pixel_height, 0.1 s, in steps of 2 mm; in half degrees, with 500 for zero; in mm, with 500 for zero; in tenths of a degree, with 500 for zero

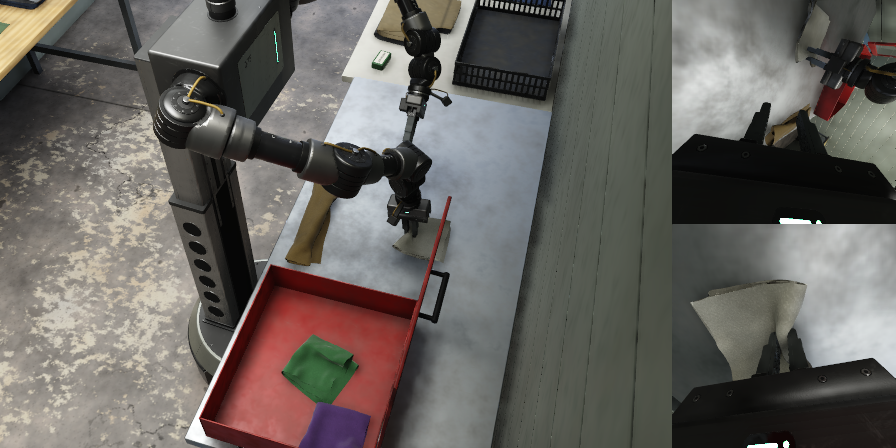R 172 1530 1237, 10 99 -4, -94 11 32, 12. L 174 1413 1488, -25 64 -72, -21 -77 -61, 37. Base. Camera 1545, -2 77 64, 100 3 0

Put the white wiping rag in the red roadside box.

R411231008500500499496 L407138066 B500500500
